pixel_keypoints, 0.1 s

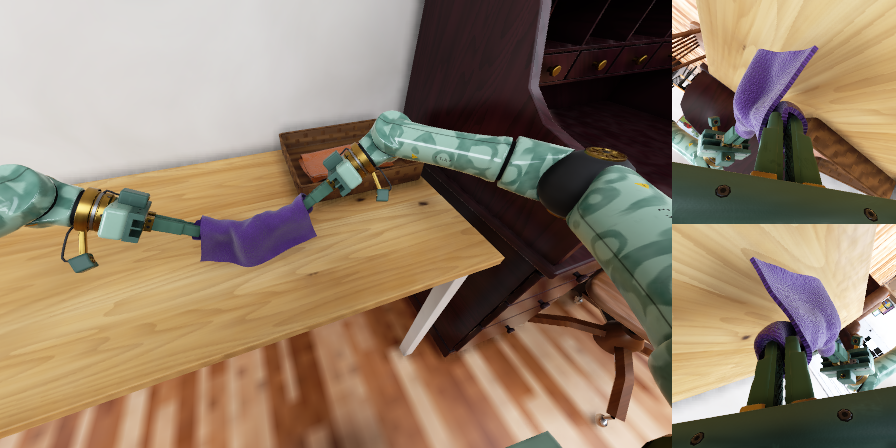R -60 -46 511, -78 58 23, 2 40 -92, 4. L -272 10 460, 78 23 58, -52 -28 81, 4. Base. Head -14 46. Camera 1237, 0 -70 -72

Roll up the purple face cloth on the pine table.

R517414490473466486471469496 L271485485355508483357509492 B500500500 E501500
